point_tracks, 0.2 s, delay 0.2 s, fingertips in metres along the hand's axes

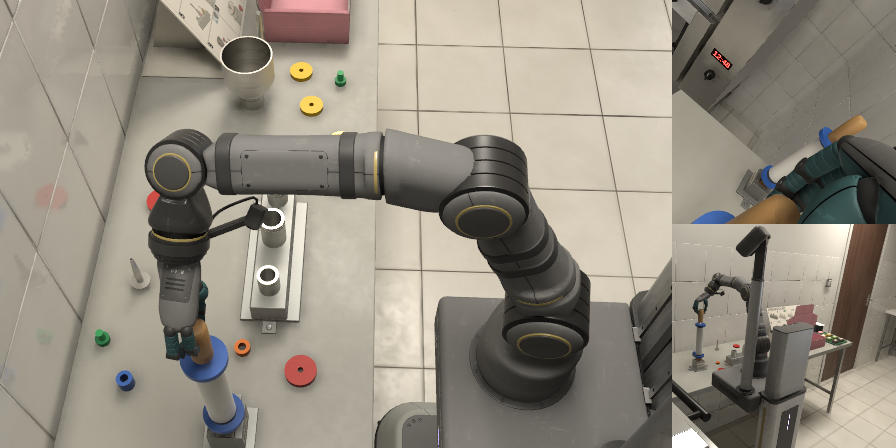R -166 129 935, 1 55 84, -18 82 -54, 23, tips 13 18 105, 18 55 106, 4 53 105. Base. Camera 1214, 0 -54 -84
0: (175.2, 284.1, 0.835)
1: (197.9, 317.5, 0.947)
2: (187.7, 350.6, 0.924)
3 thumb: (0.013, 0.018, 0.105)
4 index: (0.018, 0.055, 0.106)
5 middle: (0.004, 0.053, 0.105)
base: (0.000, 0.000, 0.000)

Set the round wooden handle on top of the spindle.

0: (176.6, 287.9, 0.842)
1: (197.3, 326.2, 0.950)
2: (190.7, 347.9, 0.935)
3 thumb: (0.015, 0.035, 0.101)
4 index: (0.017, 0.042, 0.102)
5 middle: (0.003, 0.050, 0.104)
